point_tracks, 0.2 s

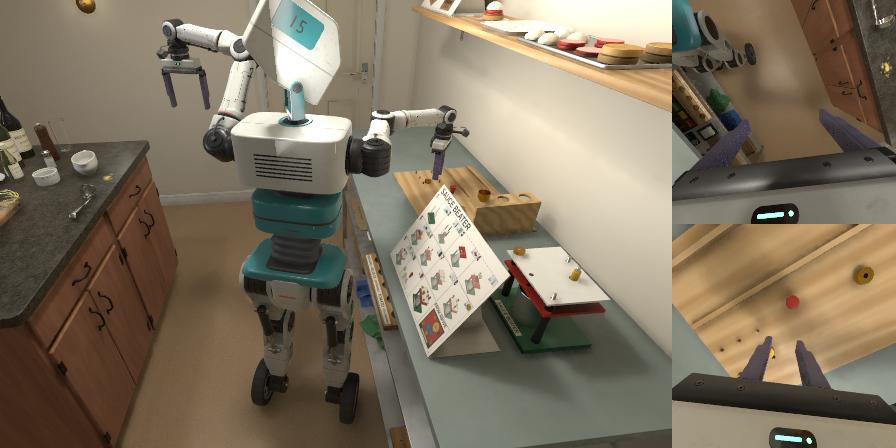R 432 -212 1656, 1 83 56, -47 50 -73, 44. L -553 -453 1475, 1 83 56, -98 -12 18, 128. Base. Camera 835, -1 -83 -56
0: (440.3, 147.1, 1.589)
1: (438.3, 170.5, 1.679)
2: (434.1, 176.5, 1.633)
10: (182.4, 70.7, 1.407)
11: (172.0, 102.6, 1.488)
12: (207.4, 104.9, 1.461)
base: (0.000, 0.000, 0.000)

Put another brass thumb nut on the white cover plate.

0: (434.1, 147.8, 1.627)
1: (431.7, 170.4, 1.720)
2: (428.8, 176.6, 1.671)
